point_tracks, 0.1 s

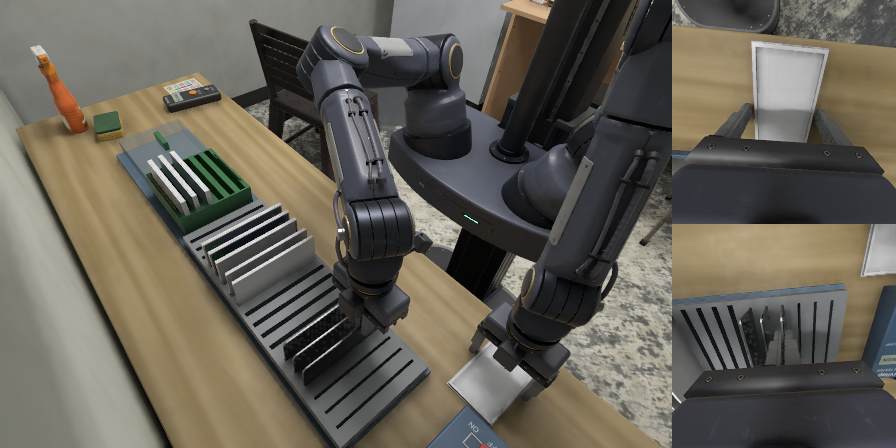R 46 159 630, -2 68 73, 64 57 -52, 3. L 273 239 656, -2 69 73, 64 57 -52, 92. Base. Camera 1449, 2 -68 -73
0: (369.9, 279.2, 0.542)
1: (359.0, 318.3, 0.635)
2: (368.7, 328.3, 0.624)
10: (527.4, 332.2, 0.568)
11: (530.8, 394.5, 0.626)
12: (472.6, 342.9, 0.685)
base: (0.000, 0.000, 0.000)

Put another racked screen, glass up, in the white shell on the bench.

0: (371.0, 273.0, 0.532)
1: (360.2, 314.3, 0.624)
2: (368.9, 323.2, 0.614)
10: (530.4, 328.4, 0.560)
11: (532.6, 391.0, 0.619)
12: (475.2, 340.4, 0.676)
